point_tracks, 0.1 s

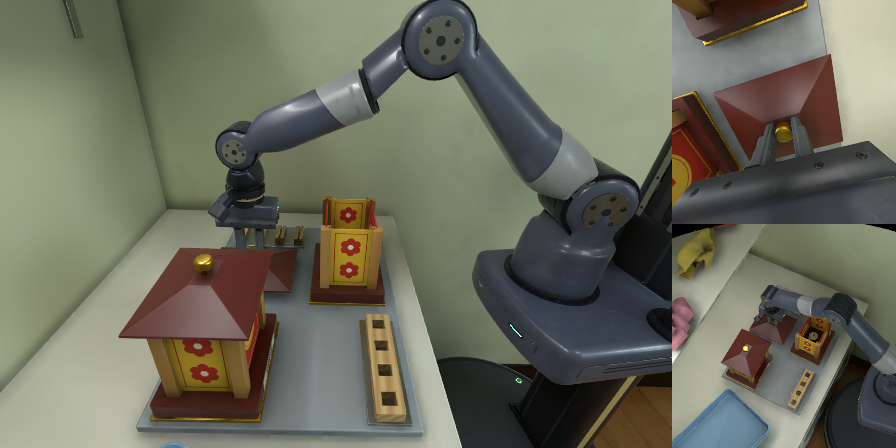R -170 60 687, -5 86 50, -100 -5 -2, 23. Base. Camera 477, 4 -86 -50
0: (245.7, 199.2, 0.627)
1: (261.2, 253.1, 0.688)
2: (240.0, 252.1, 0.687)
base: (0.000, 0.000, 0.000)

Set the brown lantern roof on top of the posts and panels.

0: (244.4, 185.1, 0.613)
1: (254.6, 241.1, 0.674)
2: (244.3, 240.6, 0.673)
